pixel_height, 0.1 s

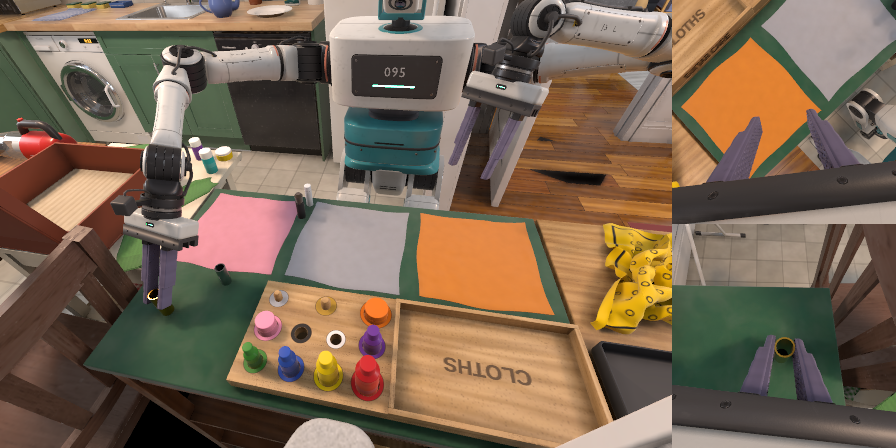R -367 505 323, -21 82 -53, -94 -1 35, 24. L 260 375 537, -25 94 -23, -68 0 73, 62. Base. Camera 553, -3 70 71, 100 5 0

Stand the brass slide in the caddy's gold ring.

R151291071500500500492 L470165178 B500500500
